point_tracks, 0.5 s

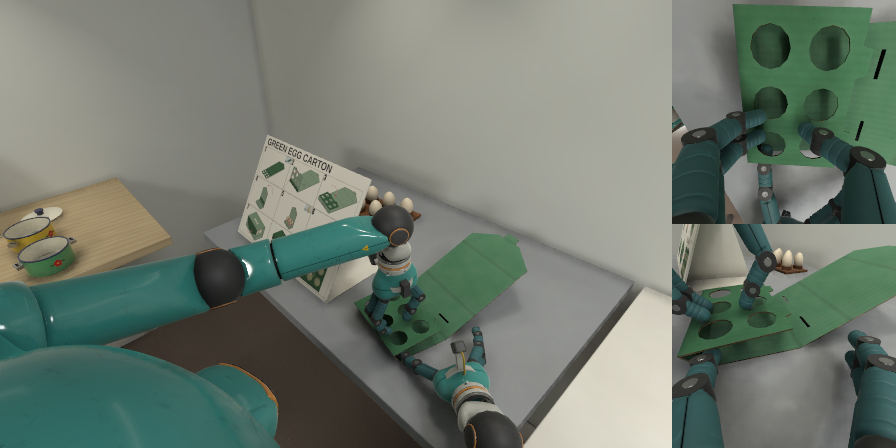R 203 237 765, -5 -24 97, 97 -22 -1, 126, tips 0 -76 145, 12 74 147, -12 74 147. L 123 194 801, 12 81 57, 90 -33 28, 32, tips 0 23 143, 12 -26 145, -12 -27 145. Base. Camera 644, -6 -84 -54
0: (462.2, 385.1, 0.649)
1: (403.0, 353.8, 0.766)
2: (476.8, 337.1, 0.765)
3: (0.000, -0.076, 0.145)
4: (0.012, 0.074, 0.147)
5: (-0.012, 0.074, 0.147)
10: (393.7, 275.2, 0.733)
11: (406.7, 314.0, 0.808)
12: (384.6, 324.2, 0.793)
13: (0.000, 0.023, 0.143)
14: (0.012, -0.026, 0.145)
15: (-0.012, -0.027, 0.145)
base: (0.000, 0.000, 0.000)

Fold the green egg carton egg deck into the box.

0: (461.7, 388.2, 0.653)
1: (403.7, 358.7, 0.771)
2: (476.7, 339.8, 0.768)
3: (0.000, -0.075, 0.145)
10: (397.7, 275.3, 0.737)
11: (415.4, 311.9, 0.816)
12: (380.7, 327.1, 0.793)
13: (0.000, 0.040, 0.145)
14: (0.012, -0.033, 0.146)
15: (-0.012, -0.033, 0.146)
